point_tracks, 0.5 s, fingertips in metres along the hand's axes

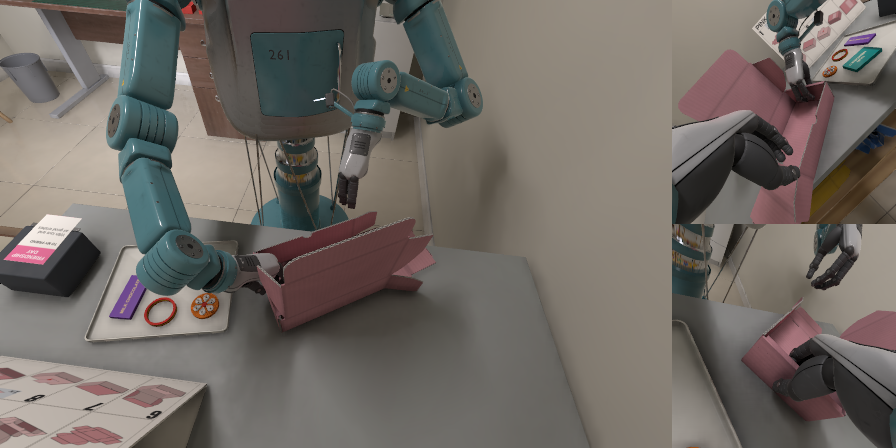R -143 129 610, -5 63 77, 88 -34 33, 4, tips 16 46 124, 22 65 125, 4 65 123. L 27 -62 652, -5 63 77, 20 -75 63, 18, tips 15 -31 124, 21 -63 125, 4 -64 126. Base. Camera 1333, 5 -63 -77
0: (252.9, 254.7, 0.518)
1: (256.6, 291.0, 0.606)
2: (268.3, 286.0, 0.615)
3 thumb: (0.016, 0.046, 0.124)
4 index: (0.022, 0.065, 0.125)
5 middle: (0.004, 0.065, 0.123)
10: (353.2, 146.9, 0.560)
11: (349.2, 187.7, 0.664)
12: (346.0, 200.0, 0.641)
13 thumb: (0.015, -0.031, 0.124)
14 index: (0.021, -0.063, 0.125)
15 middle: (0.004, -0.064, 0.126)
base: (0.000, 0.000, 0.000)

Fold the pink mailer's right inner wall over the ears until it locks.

0: (252.9, 254.6, 0.518)
1: (254.9, 291.7, 0.605)
2: (269.9, 285.2, 0.616)
3 thumb: (0.016, 0.042, 0.124)
4 index: (0.022, 0.068, 0.125)
5 middle: (0.004, 0.068, 0.124)
10: (353.2, 146.8, 0.560)
11: (350.6, 182.3, 0.675)
12: (344.6, 205.9, 0.630)
13 thumb: (0.015, -0.013, 0.124)
14 index: (0.021, -0.081, 0.125)
15 middle: (0.004, -0.081, 0.125)
